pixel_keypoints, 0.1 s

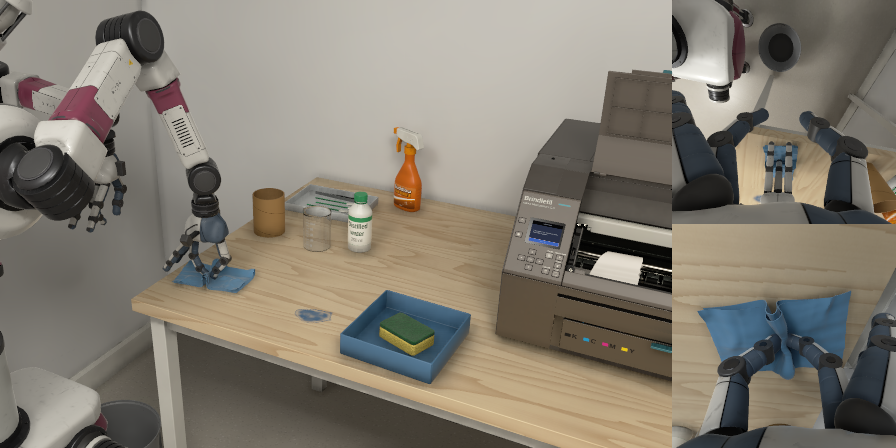R -287 108 1650, -1 91 42, -96 -13 26, 0, tips 0 -10 145, 23 96 135, 0 7 147, -23 95 135. L -522 -24 1671, -1 91 41, 31 -39 87, 36, tips 0 28 145, 23 -103 129, 0 -26 147, -23 -102 129. Camera 807, 2 -91 -42

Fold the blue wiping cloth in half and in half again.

R371500501378572501370570501t500514494i500493505m500479489r500493505 L268410500282475502266491499t500500500i500500500m500500500r500500500
